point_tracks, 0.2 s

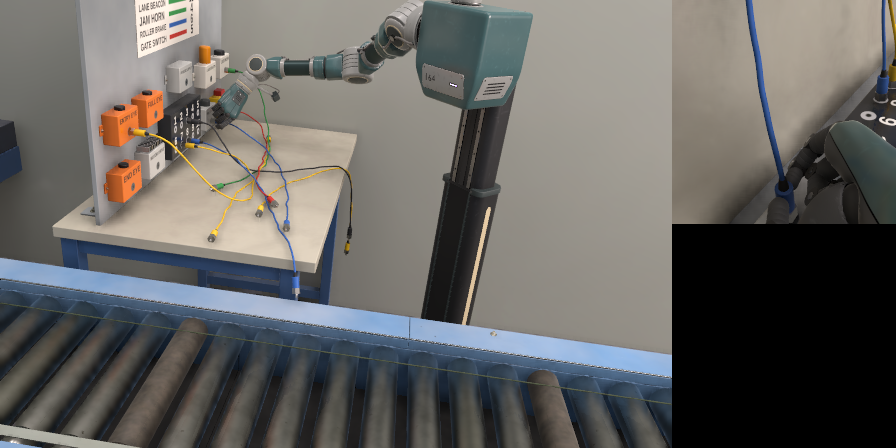R -385 -329 1934, -73 42 54, -9 73 -68, 1, tips 21 37 106, 18 61 107, 7 45 63, -10 43 55, -22 42 51. Base. Camera 1486, 9 -90 -43
0: (240.0, 102.2, 1.869)
1: (216.9, 119.6, 1.941)
2: (215.4, 123.6, 1.927)
3: (0.021, 0.037, 0.106)
4: (0.018, 0.061, 0.107)
5: (0.007, 0.045, 0.063)
6: (-0.010, 0.043, 0.055)
7: (-0.022, 0.042, 0.051)
base: (0.000, 0.000, 0.000)

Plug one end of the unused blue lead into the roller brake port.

0: (238.1, 101.3, 1.869)
1: (214.9, 118.6, 1.941)
2: (213.5, 122.4, 1.927)
3: (0.020, 0.063, 0.084)
4: (0.026, 0.030, 0.083)
5: (0.006, 0.045, 0.063)
6: (-0.010, 0.043, 0.056)
7: (-0.021, 0.041, 0.051)
